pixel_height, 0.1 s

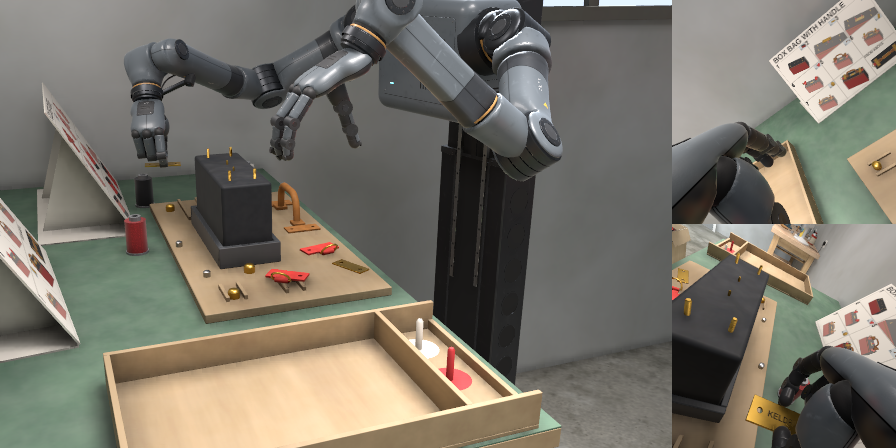R -354 378 1483, 11 99 5, 5 4 -100, 10, tips 17 27 108, 25 62 109, 6 45 65, -14 42 57. L -24 229 1031, 0 100 1, 89 0 45, 96, tips 17 13 122, 29 -106 123, 6 -107 125, -18 -107 121. Base. Camera 519, 0 32 95, 100 -1 0

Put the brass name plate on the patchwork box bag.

R161149176500533499490t501508496i499490494m500500500r500500500 L317142290500500500500 B500500500
